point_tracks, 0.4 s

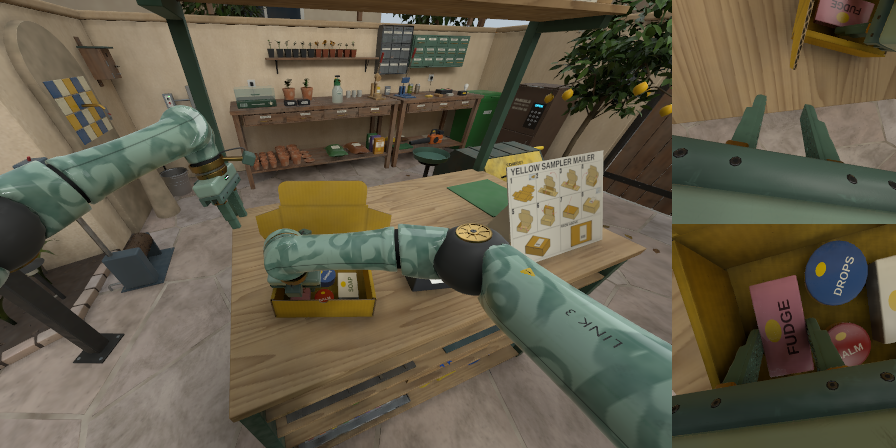R -90 164 582, 0 53 85, 100 -1 0, 47. L -242 -15 556, 19 78 60, 1 61 -79, 39. Base. Head 0 37. Camera 514, 0 -80 -60
0: (293.0, 270.0, 0.480)
1: (287.6, 286.2, 0.581)
2: (313.3, 286.1, 0.582)
10: (212.3, 172.8, 0.485)
11: (233.3, 224.1, 0.533)
12: (241.3, 210.3, 0.580)
base: (0.000, 0.000, 0.000)
head: (0.001, 0.648)

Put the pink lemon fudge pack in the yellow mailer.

0: (293.9, 272.8, 0.486)
1: (285.5, 288.4, 0.588)
2: (316.7, 288.2, 0.588)
10: (212.2, 172.8, 0.485)
11: (233.3, 224.1, 0.533)
12: (241.3, 210.3, 0.580)
